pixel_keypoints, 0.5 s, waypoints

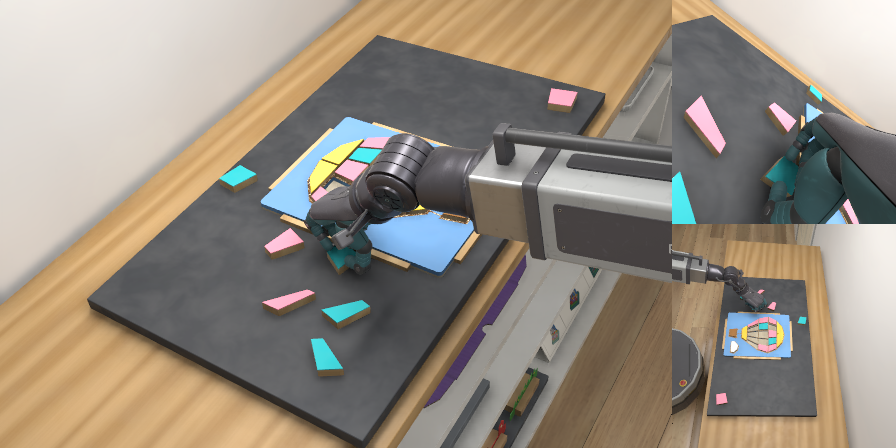R 6 46 1130, 9 73 68, -68 -45 57, 12, tips 17 25 104, 17 69 105, 6 35 84, -8 31 76, -18 32 68. Base. Camera 830, -8 -73 -68

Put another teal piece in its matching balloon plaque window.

R494430487507539490497528485t500506498i501494498m500497492r500498493l502498492 B500500500
